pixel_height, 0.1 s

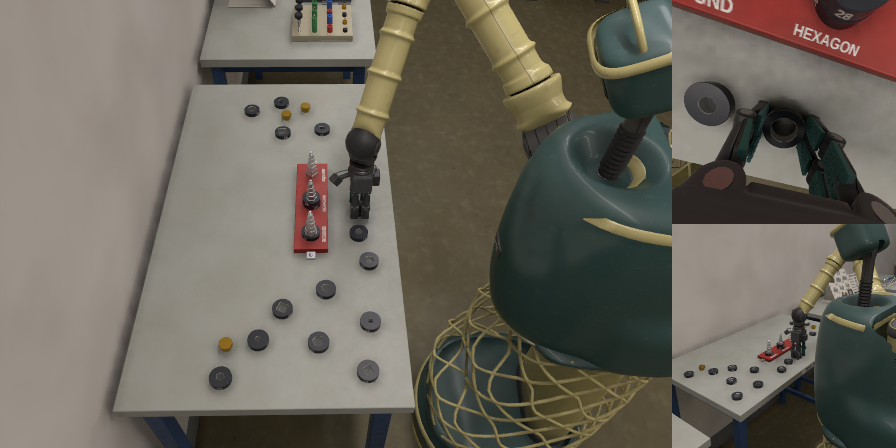R 72 1134 1003, 0 100 -1, -2 1 100, 48. Base. Camera 1153, 0 77 64, 100 -1 0

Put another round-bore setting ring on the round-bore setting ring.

R358204021500500500490 B500500500
